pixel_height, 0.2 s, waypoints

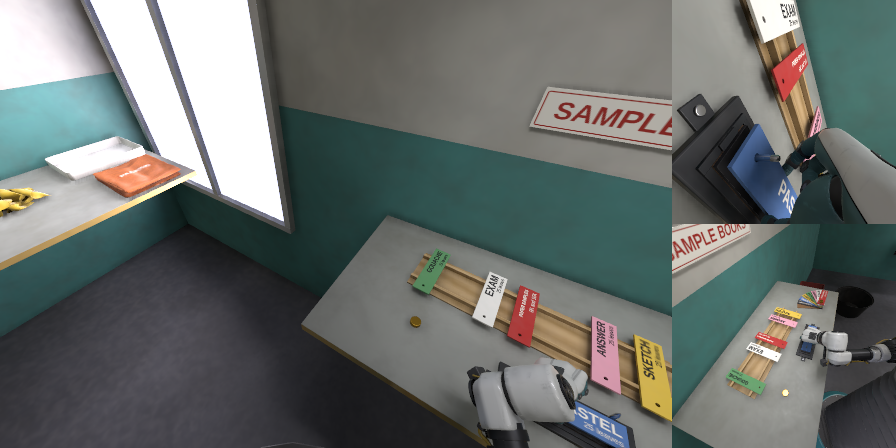R 448 625 181, 48 82 -30, 54 -1 84, 29, tips 15 16 124, 15 75 125, 6 45 63, -10 42 56, -22 42 51. Base. Camera 662, 0 64 77, 100 0 0

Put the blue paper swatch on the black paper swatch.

R555402031501499500486t502518496i502482496m500500500r500499501l501499501 B500500500
